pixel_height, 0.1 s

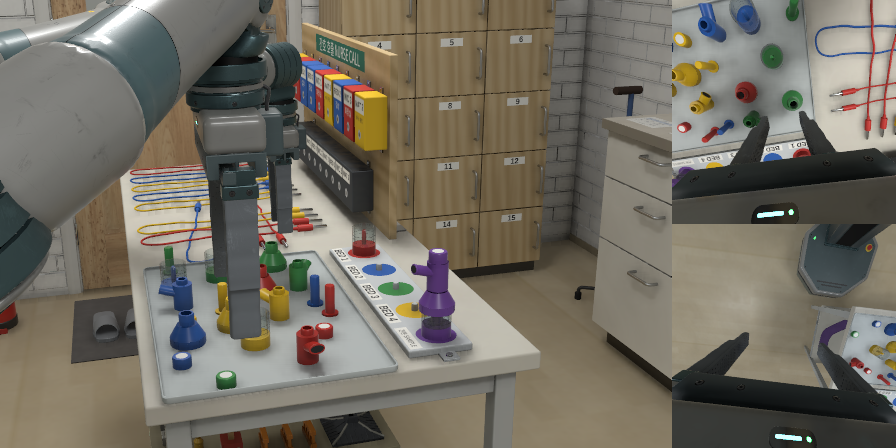R -93 289 694, 0 100 0, -23 0 97, 128. L -98 442 1370, 1 100 1, -23 0 97, 56. Base. Camera 540, 0 31 95, 100 1 0

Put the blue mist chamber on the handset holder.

R234290251 L244226096499500501500 B500500500
